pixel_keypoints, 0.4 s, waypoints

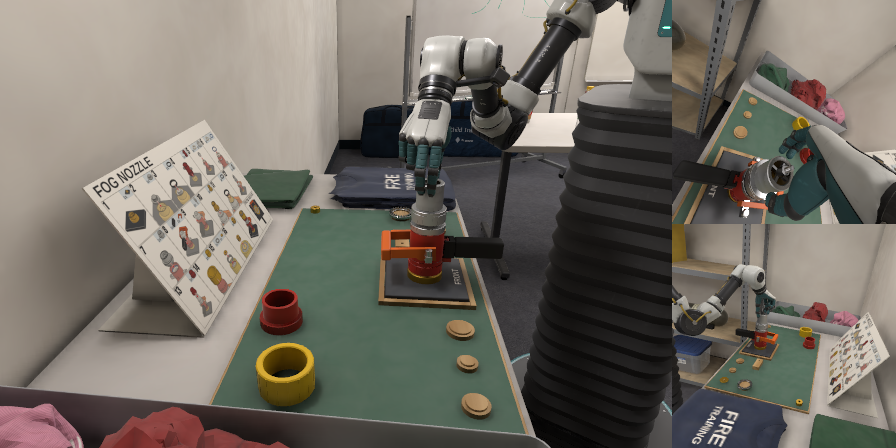R 167 -75 802, 1 91 42, -39 40 -83, 57, tips 15 10 124, 24 82 125, 7 83 125, -10 40 65, -21 39 60. Base. Camera 490, -2 -91 -42

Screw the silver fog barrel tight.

R599333501583428490605442510t500510500i499493500m499494500r500500501l500500500 B500499500
